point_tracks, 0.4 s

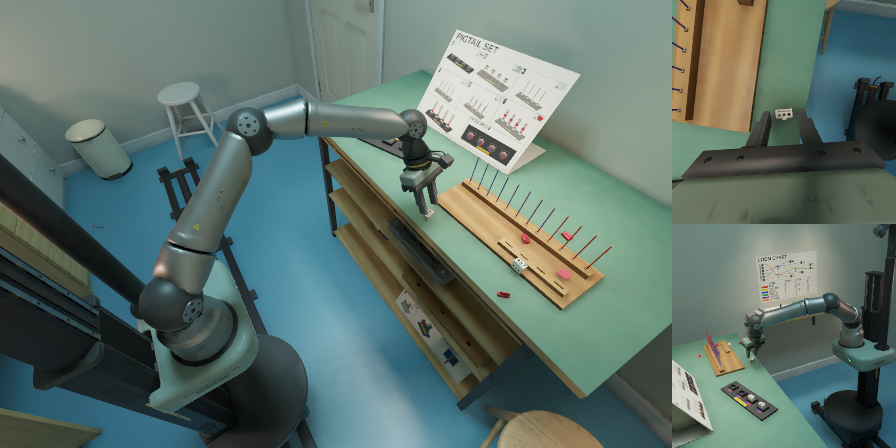R 249 -52 853, 34 79 52, -71 57 -40, 37. Base. Camera 697, -8 -63 -77
0: (418.4, 164.5, 0.791)
1: (433.9, 198.0, 0.864)
2: (421.2, 209.8, 0.841)
base: (0.000, 0.000, 0.000)

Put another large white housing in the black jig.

0: (412.8, 163.8, 0.803)
1: (433.0, 197.3, 0.866)
2: (420.4, 209.1, 0.842)
